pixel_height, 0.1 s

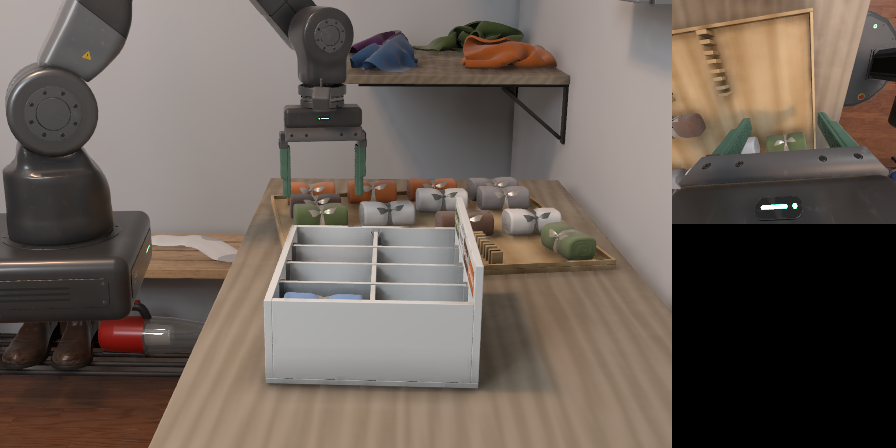R -19 323 1305, 0 100 -1, -100 0 -9, 96. Base. Camera 419, 0 28 96, 100 0 0

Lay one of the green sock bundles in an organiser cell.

R321185086501497501500 B500500500
